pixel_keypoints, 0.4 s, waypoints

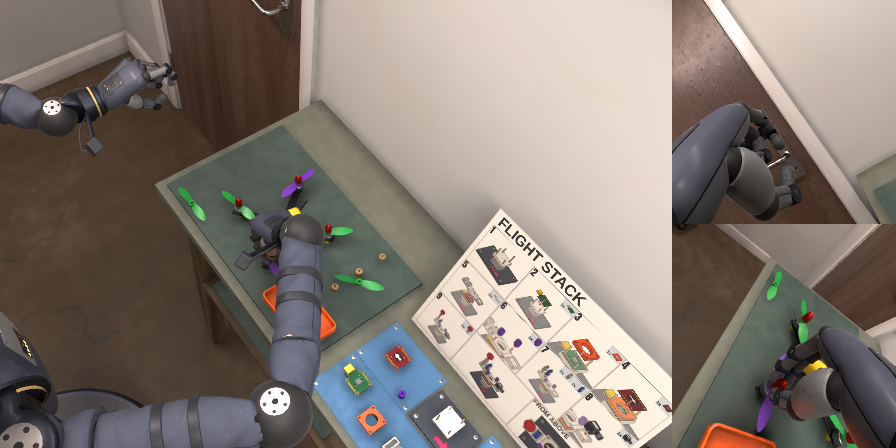R -134 57 1362, -6 55 83, -52 -73 45, 4, tips 15 37 125, 24 56 126, 7 57 126, -10 41 59, -21 41 53. L -324 -265 1379, 65 -3 76, -54 69 49, 10, tips 18 -29 106, 18 -65 108, 6 -44 74, -10 -40 66, -21 -39 60. Camera 1246, 6 -54 -84

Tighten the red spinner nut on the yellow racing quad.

R430491499431548500432535499t501513496i499494498m499492497r500501498l500501498 L282288500331310501340289499t500501500i500500500m500500500r500500500l501500500
